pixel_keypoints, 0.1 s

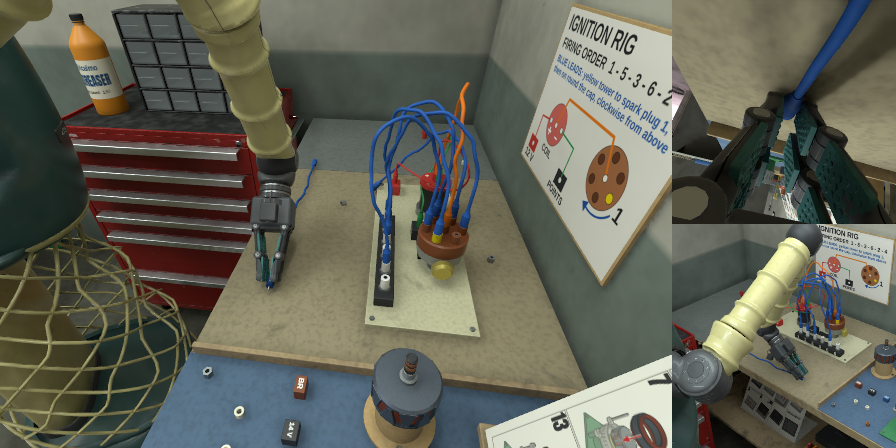R -130 95 680, -4 98 -18, 100 3 -6, 13. Base. Camera 520, -1 -79 -61

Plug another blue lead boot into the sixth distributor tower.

R437476490427565490437565491 B500500500
